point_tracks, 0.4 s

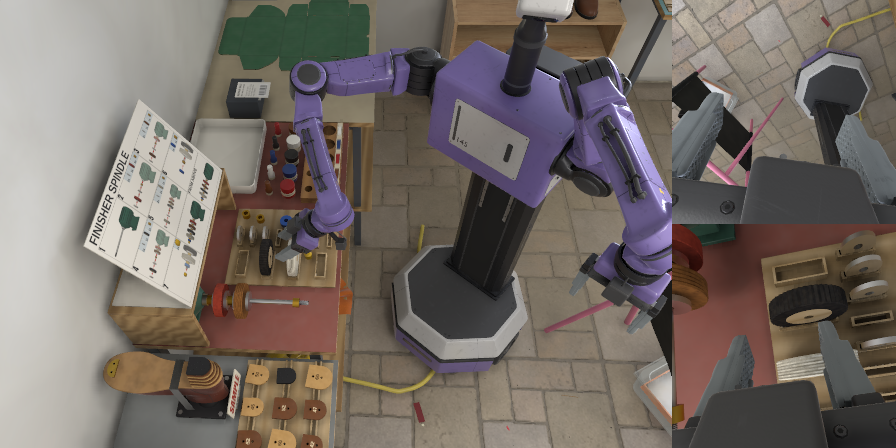R -135 57 1427, -63 41 65, 5 -82 57, 55. L 451 135 929, 4 57 82, -73 -55 41, 94. Camera 1347, -4 -57 -82
0: (310.8, 225.9, 1.349)
1: (280.9, 257.5, 1.406)
2: (284.0, 233.0, 1.448)
10: (633.9, 267.5, 0.831)
11: (573.9, 283.7, 0.953)
12: (637.3, 325.2, 0.905)

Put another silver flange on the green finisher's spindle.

0: (270.9, 196.9, 1.395)
1: (256.8, 233.1, 1.467)
2: (260.6, 210.2, 1.510)
10: (634.0, 267.5, 0.831)
11: (574.0, 283.8, 0.952)
12: (637.5, 325.3, 0.905)
